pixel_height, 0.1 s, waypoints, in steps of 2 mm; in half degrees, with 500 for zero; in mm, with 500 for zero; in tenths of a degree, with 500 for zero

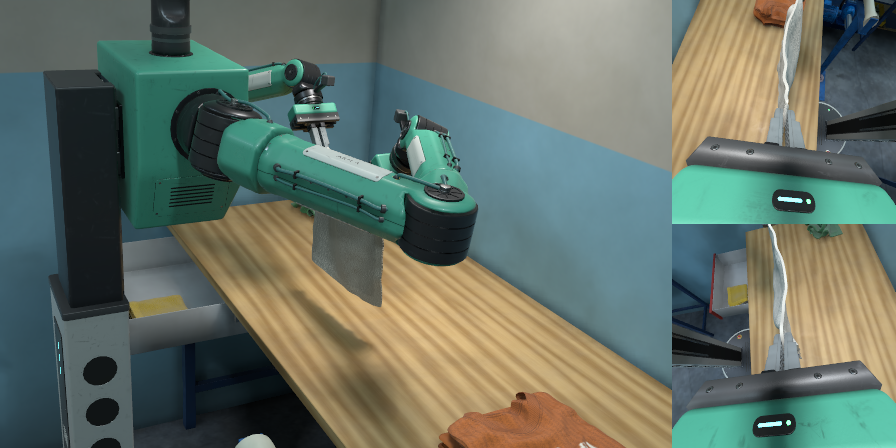R 121 521 1504, -32 72 62, 89 0 46, 3. L 3 518 1736, 30 74 -60, -89 0 -45, 5. Base. Camera 1696, 2 37 93, 100 -6 0

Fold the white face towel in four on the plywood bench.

R378189587501501500498 L323151590500500501502 B500500500
